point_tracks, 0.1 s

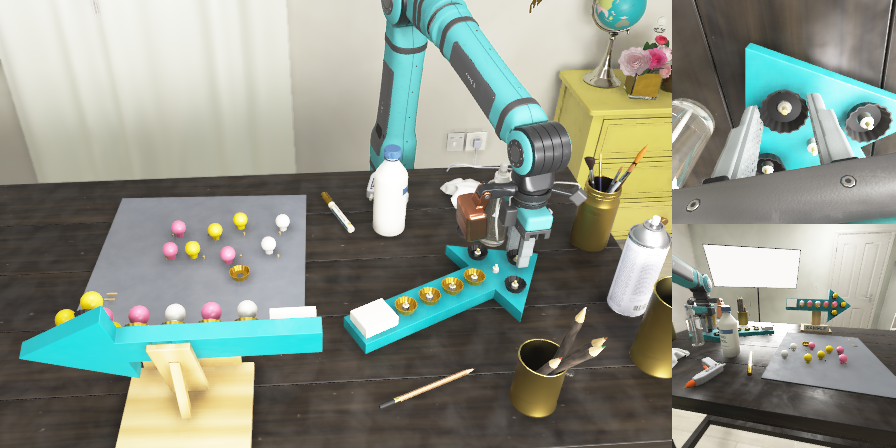R 340 54 1235, 1 80 60, 17 59 -79, 38. Camera 834, 0 -80 -60
0: (527.4, 199.1, 1.163)
1: (510.7, 242.3, 1.258)
2: (522.8, 261.7, 1.212)

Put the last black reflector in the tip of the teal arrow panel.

0: (526.9, 201.2, 1.166)
1: (510.7, 244.7, 1.259)
2: (521.9, 262.9, 1.216)
